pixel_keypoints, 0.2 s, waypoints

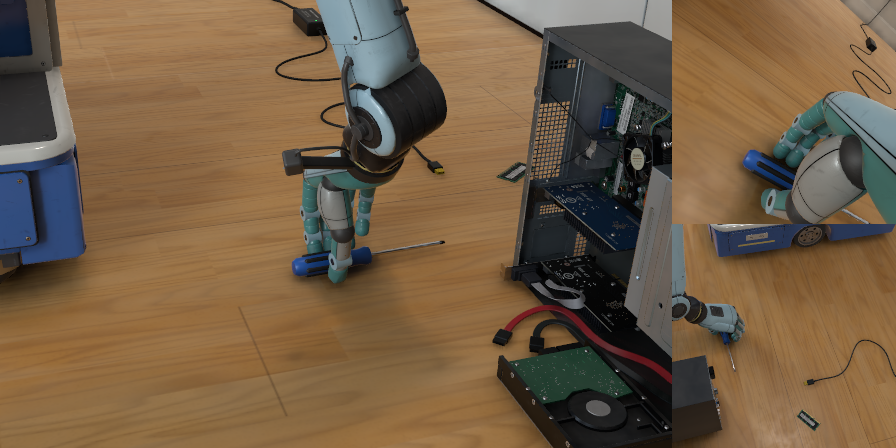R -8 38 1100, -3 88 47, -33 -46 83, 36, tips 18 29 148, 25 83 150, 5 82 149, -15 84 145, -33 86 130. Camera 573, 3 -88 -47

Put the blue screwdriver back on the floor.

R495408500500567498484530501t500500500i500500500m500500500r500500500l500500500
